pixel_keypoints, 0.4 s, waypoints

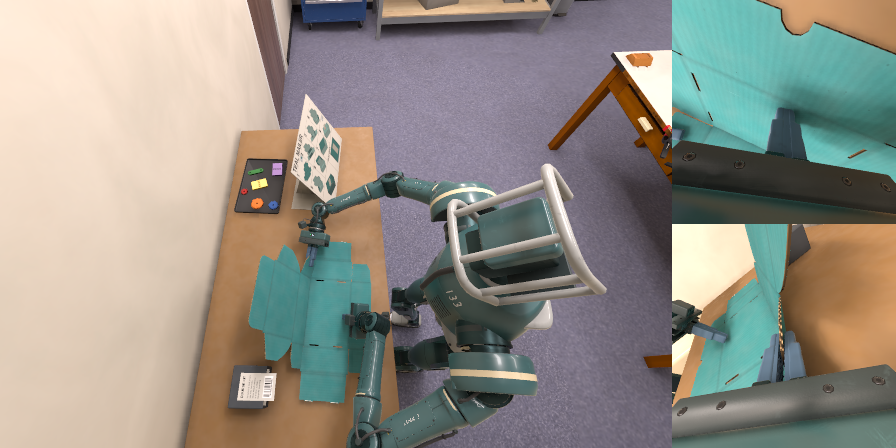R -101 150 1145, -19 97 -16, -90 -11 42, 4. L 36 337 1084, -43 16 89, -7 98 -21, 0. Base. Camera 1135, -3 -47 -88

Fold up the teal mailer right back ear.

R477512503480559505471558493 L525644512510642512510634512 B500500500
